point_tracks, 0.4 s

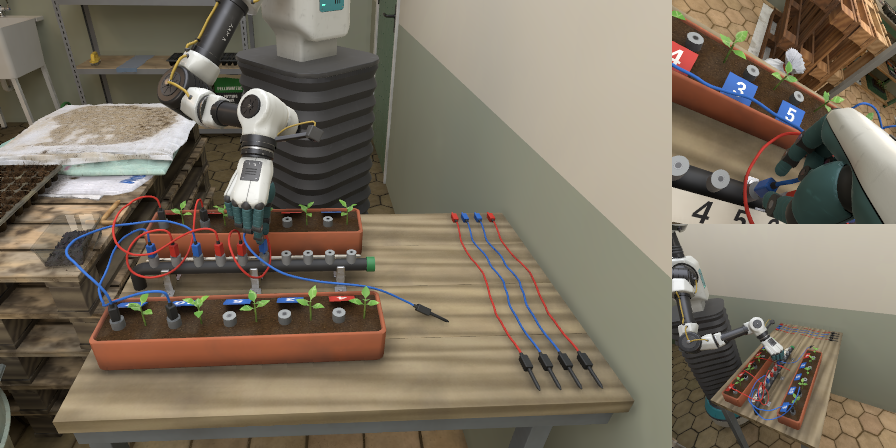R -138 17 838, -1 85 53, -16 52 -84, 8, tips 15 31 125, 16 63 126, 6 44 74, -10 40 66, -21 39 59. Base. Camera 586, 1 -85 -53
0: (255.2, 173.9, 0.774)
1: (263.0, 228.2, 0.849)
2: (258.6, 236.2, 0.826)
3: (0.015, 0.031, 0.125)
4: (0.016, 0.063, 0.126)
5: (0.006, 0.044, 0.074)
6: (-0.010, 0.040, 0.066)
7: (-0.021, 0.039, 0.059)
base: (0.000, 0.000, 0.000)

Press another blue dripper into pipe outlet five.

0: (254.7, 174.5, 0.773)
1: (262.4, 228.7, 0.849)
2: (258.1, 236.6, 0.826)
4: (0.015, 0.062, 0.126)
7: (-0.021, 0.039, 0.060)
